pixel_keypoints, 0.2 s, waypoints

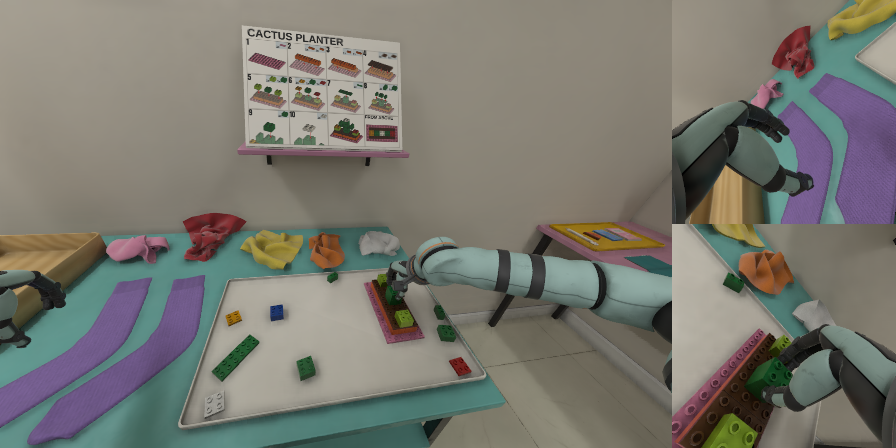R 153 171 581, -6 86 51, -19 -51 84, 26, tips 13 19 104, 18 58 105, 3 58 105. L -444 143 335, -6 86 51, 33 50 -81, 53, tips 13 -6 104, 18 -72 106, 3 -72 105. Base. Head -15 18. Camera 505, 6 -86 -51

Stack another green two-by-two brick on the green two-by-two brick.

R567543503560604512555591491t500506498i500496499m500497499 L149546504185675498223611508t500499500i500499500m500500500 B500500500 E500500
